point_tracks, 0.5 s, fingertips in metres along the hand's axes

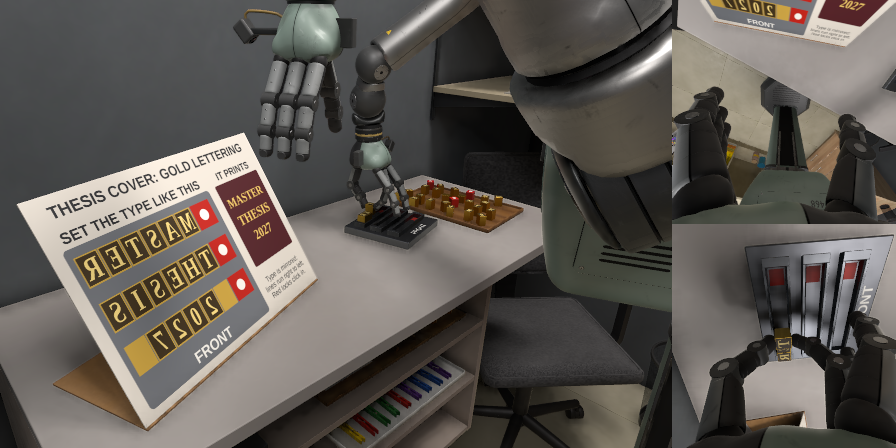R 80 -49 1157, 5 93 37, 84 16 -52, 13, tips 0 -17 144, 23 78 145, 0 14 146, -23 77 145. L -30 -114 624, -1 92 39, 38 -35 85, 126, tips 0 76 145, 23 -74 147, 0 -74 147, -23 -74 147. Base. Camera 1316, 1 -92 -39
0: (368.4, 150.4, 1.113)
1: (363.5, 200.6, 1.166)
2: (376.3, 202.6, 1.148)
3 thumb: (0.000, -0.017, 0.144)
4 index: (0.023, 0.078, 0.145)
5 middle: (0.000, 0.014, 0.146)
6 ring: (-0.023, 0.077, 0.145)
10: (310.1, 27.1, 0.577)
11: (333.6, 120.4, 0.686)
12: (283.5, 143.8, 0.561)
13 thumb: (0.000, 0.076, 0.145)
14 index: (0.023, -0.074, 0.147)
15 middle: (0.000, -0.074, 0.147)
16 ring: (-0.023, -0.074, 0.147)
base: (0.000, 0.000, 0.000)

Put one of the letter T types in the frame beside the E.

0: (367.5, 156.0, 1.116)
1: (365.2, 206.2, 1.166)
2: (372.8, 207.4, 1.155)
3 thumb: (0.000, -0.003, 0.138)
5 middle: (0.000, -0.006, 0.137)
10: (309.9, 27.3, 0.577)
11: (333.4, 120.4, 0.686)
12: (283.2, 144.0, 0.561)
